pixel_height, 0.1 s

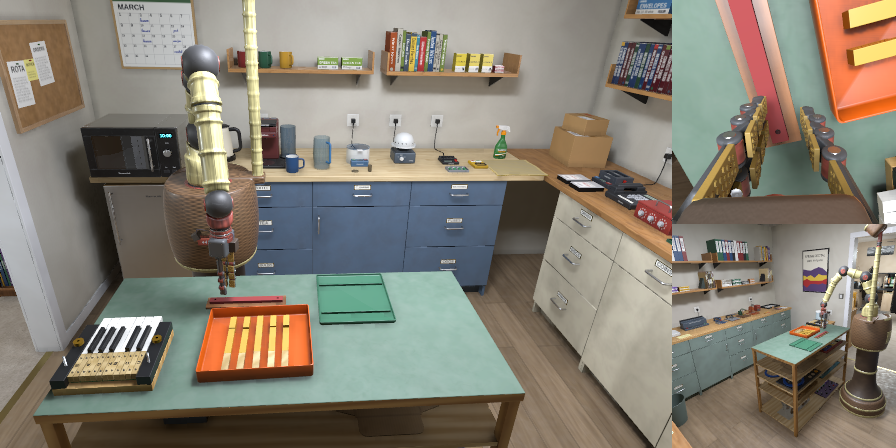R -332 767 1169, -1 100 0, -12 0 -99, 33. Base. Camera 853, 1 42 91, 100 -2 0

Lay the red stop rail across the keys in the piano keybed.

R235284073500480499500 B500500500
